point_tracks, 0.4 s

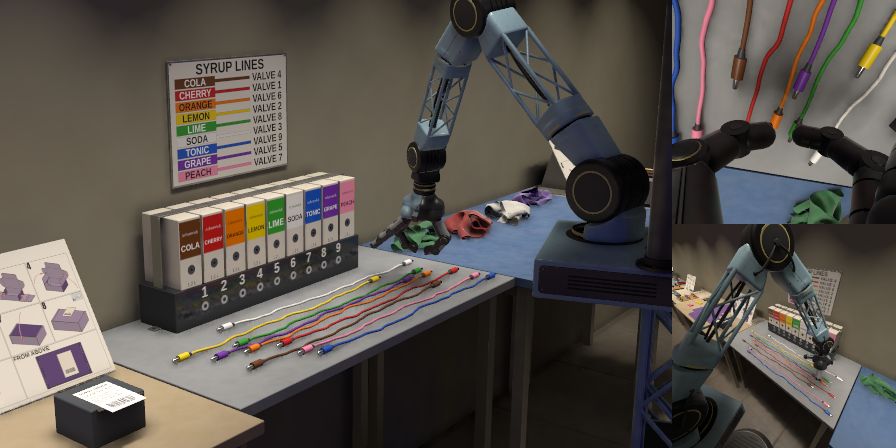R 232 76 2592, -2 92 38, -93 -16 33, 15, tips 0 -21 158, 30 125 157, 0 18 160, -30 125 157. Base. Camera 781, 0 -97 -24
0: (422.1, 210.1, 2.546)
1: (425.8, 251.8, 2.586)
2: (413.4, 249.7, 2.598)
3: (0.000, -0.021, 0.158)
4: (0.030, 0.125, 0.157)
5: (0.000, 0.018, 0.160)
6: (-0.030, 0.125, 0.157)
base: (0.000, 0.000, 0.000)

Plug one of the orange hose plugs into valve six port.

0: (425.6, 213.4, 2.583)
1: (429.7, 254.6, 2.621)
2: (418.2, 251.9, 2.638)
3: (0.000, -0.020, 0.158)
